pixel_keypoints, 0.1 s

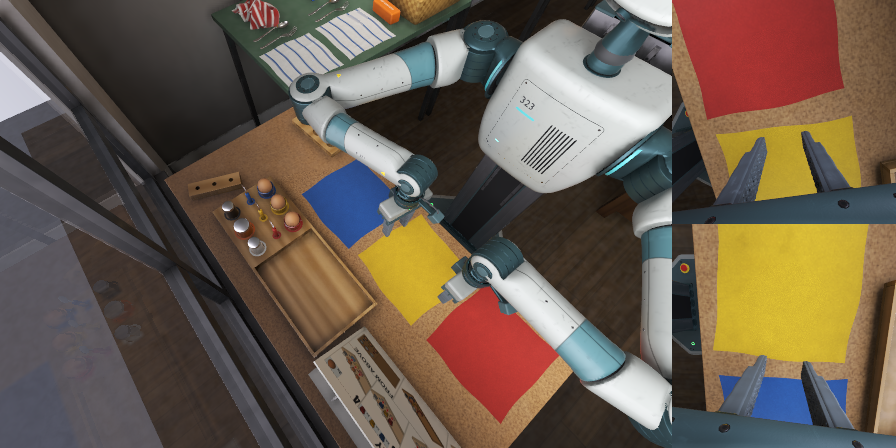R 170 8 888, 0 42 91, -86 47 -22, 50. L 306 180 816, 1 43 90, -83 51 -23, 50. Base. Camera 892, -1 -42 -91

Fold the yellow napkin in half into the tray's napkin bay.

R566483538567502533549519533 L621579546596607541614585540 B500500500
